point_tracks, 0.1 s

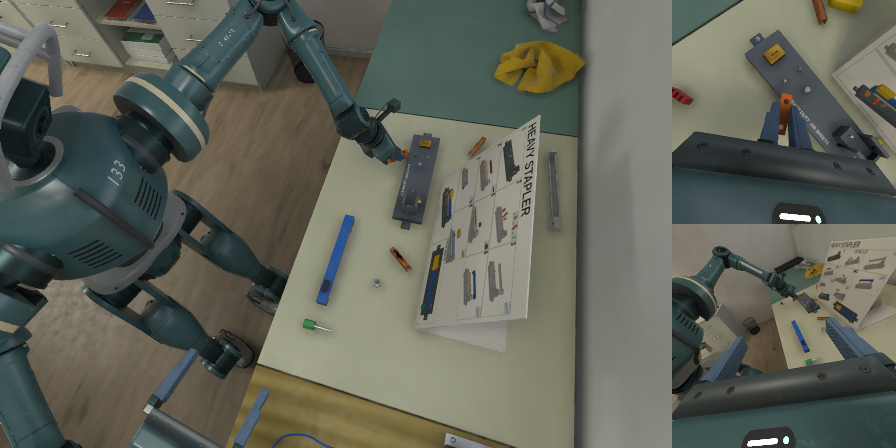R -158 220 527, 42 -71 56, 90 41 -16, 110. L 165 -187 976, 61 19 77, 36 80 -49, 13. Base. Camera 851, -11 -47 -88
0: (168.3, 467.3, 0.459)
1: (186.7, 355.5, 0.537)
2: (264.1, 398.2, 0.517)
10: (373.0, 135.6, 0.884)
11: (399.8, 156.9, 0.968)
12: (394.3, 148.2, 0.984)
base: (0.000, 0.000, 0.000)

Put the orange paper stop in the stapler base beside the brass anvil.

0: (168.4, 467.4, 0.460)
1: (186.9, 355.6, 0.537)
2: (264.2, 398.3, 0.517)
10: (381.5, 127.7, 0.892)
11: (407.5, 153.5, 0.971)
12: (405.3, 145.7, 0.984)
